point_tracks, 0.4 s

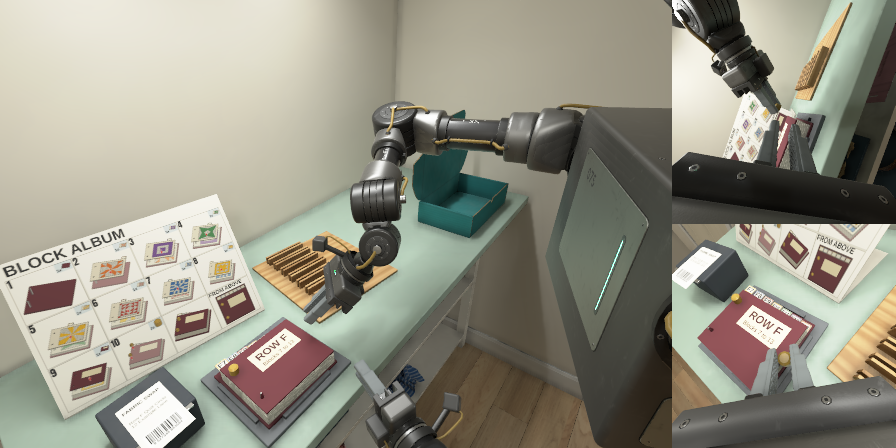R -51 180 746, -64 70 32, -10 -49 87, 17. L 47 260 646, -48 -45 75, 16 80 58, 14. Base. Camera 620, -5 -87 -50
0: (348.4, 273.3, 0.708)
1: (310.2, 318.5, 0.730)
2: (309.5, 305.8, 0.762)
10: (404.7, 431.1, 0.556)
11: (363.0, 376.6, 0.656)
12: (360.8, 365.6, 0.636)
base: (0.000, 0.000, 0.000)

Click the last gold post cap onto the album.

0: (325.2, 299.7, 0.630)
1: (284.4, 351.1, 0.648)
2: (283.0, 342.6, 0.665)
10: (404.6, 431.3, 0.556)
11: (363.0, 376.8, 0.656)
12: (360.7, 365.7, 0.636)
